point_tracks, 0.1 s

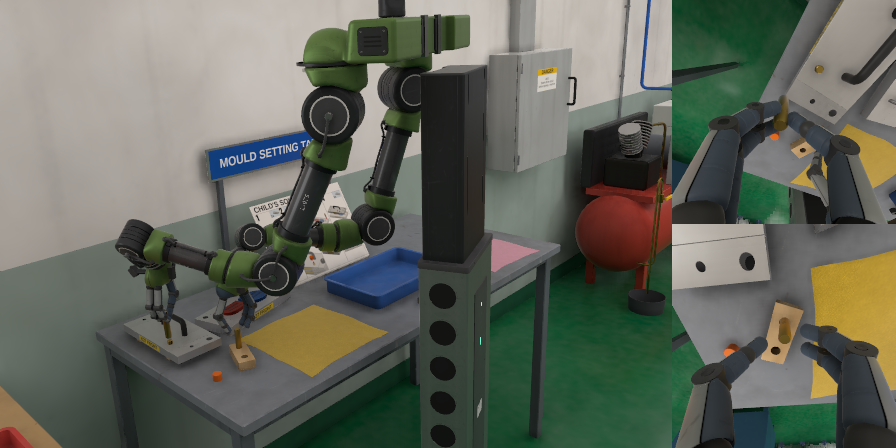R -263 265 1682, 5 95 29, 71 -24 66, 36, tips 0 -27 146, 12 26 146, -12 26 146. L -429 228 1610, 5 95 30, 35 -30 89, 5, tips 0 11 145, 12 -11 147, -12 -10 147. Base. Camera 833, -5 -95 -30
0: (230.7, 281.4, 1.646)
1: (226.6, 327.3, 1.663)
2: (243.8, 320.0, 1.700)
3: (0.000, -0.027, 0.146)
4: (0.012, 0.026, 0.146)
5: (-0.012, 0.026, 0.146)
10: (158.7, 269.1, 1.574)
11: (167.8, 311.3, 1.621)
12: (162.0, 315.5, 1.599)
13: (0.000, 0.011, 0.145)
14: (0.012, -0.011, 0.147)
15: (-0.012, -0.010, 0.147)
base: (0.000, 0.000, 0.000)

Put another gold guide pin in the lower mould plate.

0: (231.7, 288.5, 1.652)
1: (227.5, 334.2, 1.669)
2: (244.7, 326.7, 1.706)
3: (0.000, -0.028, 0.145)
5: (-0.012, 0.025, 0.147)
10: (158.6, 269.0, 1.574)
11: (167.2, 311.6, 1.619)
12: (162.5, 315.0, 1.601)
13: (0.000, 0.004, 0.142)
14: (0.012, -0.003, 0.144)
15: (-0.012, -0.004, 0.145)
